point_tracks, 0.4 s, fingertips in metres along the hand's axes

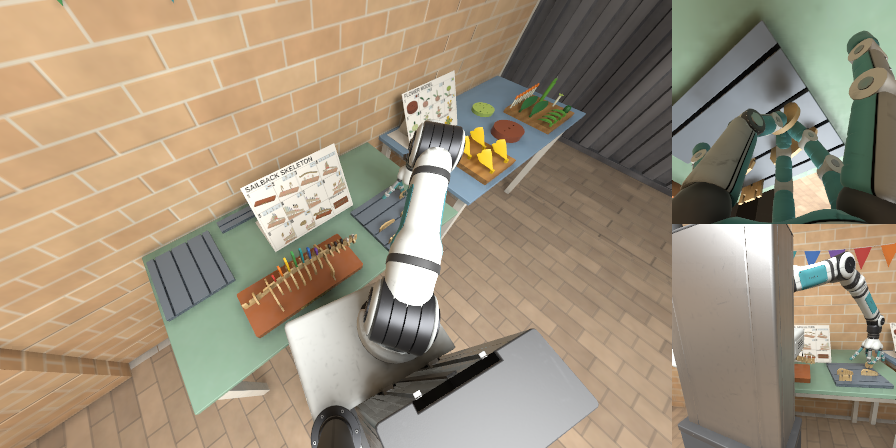R 313 -149 1111, 0 56 83, 62 65 -44, 3, tips 0 -9 147, 93 -30 144, 6 8 147, -6 8 147, -98 -32 141. Base. Camera 913, 0 -56 -83
0: (409.9, 171.2, 1.012)
1: (401.3, 189.0, 1.116)
2: (405.2, 192.0, 1.106)
3 thumb: (0.000, -0.009, 0.147)
4 index: (0.093, -0.030, 0.144)
5 middle: (0.006, 0.008, 0.147)
6 ring: (-0.006, 0.008, 0.147)
7 little: (-0.098, -0.032, 0.141)
base: (0.000, 0.000, 0.000)

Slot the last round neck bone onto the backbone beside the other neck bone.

0: (409.6, 171.4, 1.012)
1: (401.3, 189.3, 1.115)
2: (404.5, 191.9, 1.107)
3 thumb: (0.000, 0.005, 0.138)
4 index: (0.090, -0.029, 0.145)
5 middle: (-0.002, -0.004, 0.138)
6 ring: (0.001, -0.002, 0.140)
7 little: (-0.099, -0.032, 0.141)
